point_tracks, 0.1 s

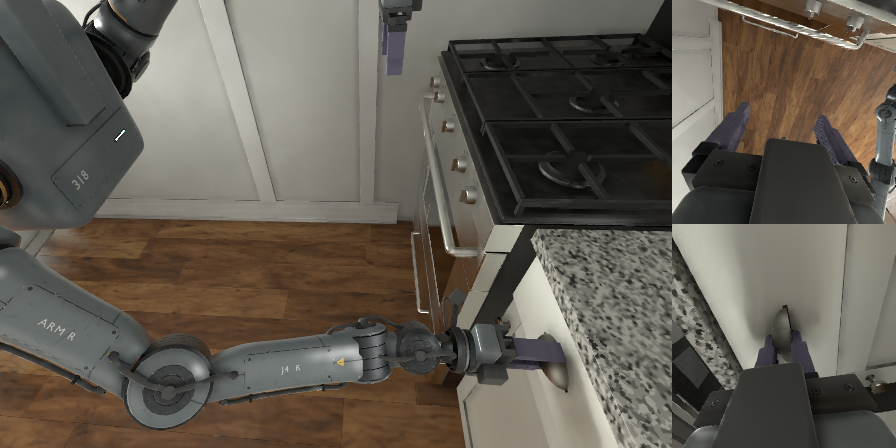R 336 208 511, 100 5 -7, 2 69 73, 23. L 107 -324 630, 6 69 72, -2 72 -69, 94. Base. Camera 1323, -6 -69 -72
0: (470.0, 349.4, 0.519)
1: (554.5, 349.7, 0.495)
2: (541.9, 360.4, 0.527)
10: (394.6, -19.6, 0.543)
11: (393.5, 67.9, 0.590)
12: (387.5, 46.2, 0.669)
base: (0.000, 0.000, 0.000)

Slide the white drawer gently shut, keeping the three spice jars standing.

0: (471.2, 348.9, 0.520)
1: (552.1, 352.7, 0.504)
2: (546.0, 357.7, 0.519)
10: (394.6, -19.7, 0.543)
11: (393.6, 67.8, 0.590)
12: (387.5, 46.1, 0.669)
